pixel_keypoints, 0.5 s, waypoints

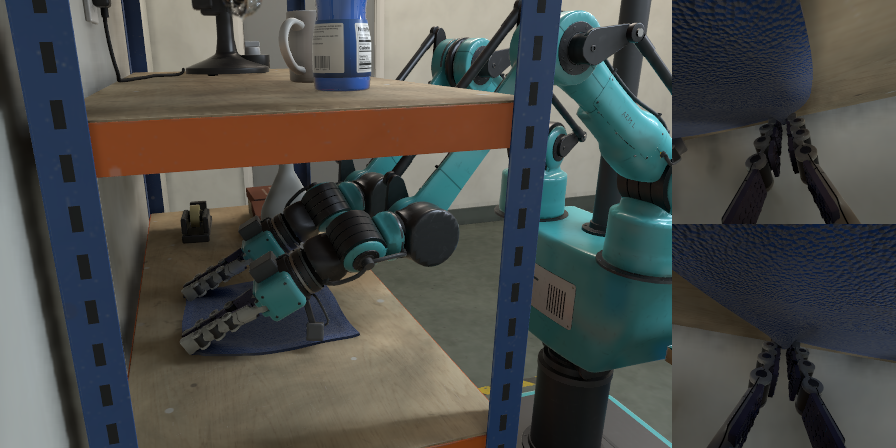R -233 106 903, -85 52 6, 12 30 -95, 8. L -191 155 747, -85 52 7, 11 31 -94, 7. Camera 1192, -2 -95 -31

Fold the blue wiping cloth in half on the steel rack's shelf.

R420541495360594493358603499 L434602505362676508363664502
